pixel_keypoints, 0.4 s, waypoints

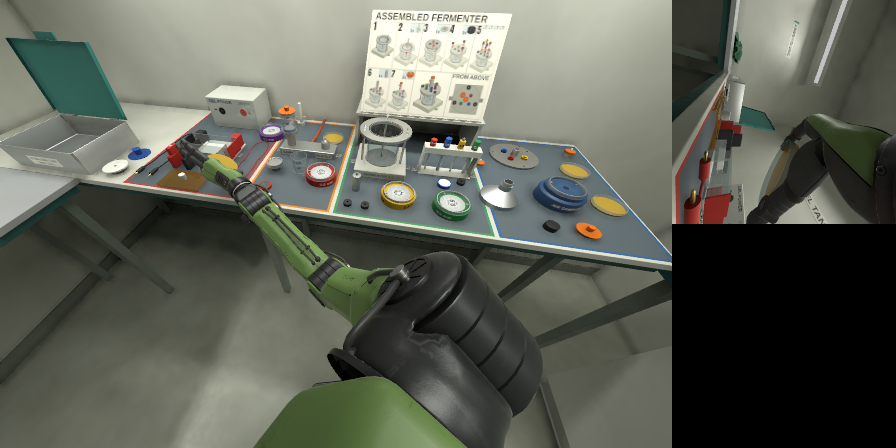R -353 -189 706, -25 -64 73, -83 -24 -51, 96, tips 27 -17 120, 21 87 128, 4 153 102, -18 145 97. Base. Camera 517, 0 -66 -75

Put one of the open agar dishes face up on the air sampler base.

R391423482408416499372383479t500505502i500491500m500500500r500500500 B500500500
